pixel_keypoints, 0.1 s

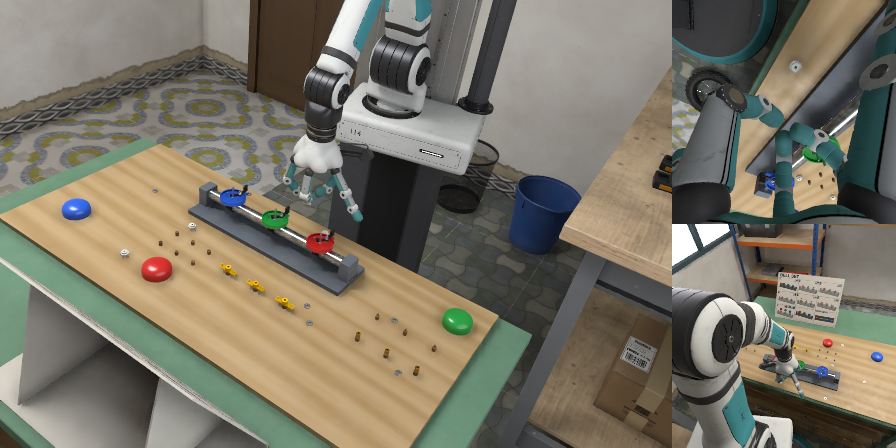R -49 -55 1287, -13 80 59, -81 26 -52, 12, tips 0 -14 133, 111 -36 131, 8 11 132, -9 11 133, -112 -36 129. Base. Camera 812, 12 -80 -58

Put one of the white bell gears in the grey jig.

R492407509492474510479482505t500499500i503500497m500500500r500500500l500500499
